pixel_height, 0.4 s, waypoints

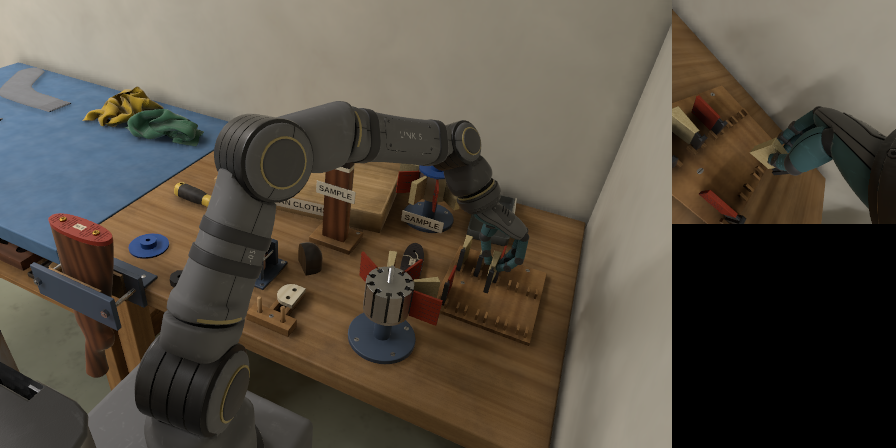R 293 523 650, 0 100 0, 92 0 -39, 6, tips 13 27 104, 18 47 105, 3 45 105. Base. Camera 636, 3 58 81, 100 -6 0

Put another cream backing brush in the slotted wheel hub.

R488221203500440500494t501513495i500493497m501498499 B500500500
